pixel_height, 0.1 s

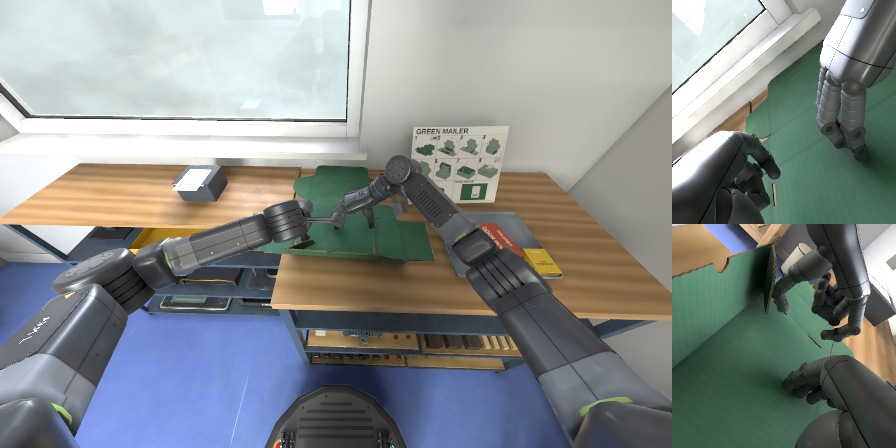R 54 504 459, -2 100 7, -100 -3 1, 93, tips 13 -8 124, 21 100 125, 3 100 124, -13 101 122, -28 100 105. L -81 486 433, 0 98 18, 1 18 -98, 36, tips 15 -12 113, 15 -82 114, 6 -43 74, -10 -40 66, -22 -39 59. Base. Head 0 42. Camera 519, 0 73 68, 100 0 0

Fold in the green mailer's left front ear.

R353228001499500499498t502502500i500500500m501499501r500500500 L309232028500500500501t501500500i500500500m500499500r500500500l500501500 B500500500
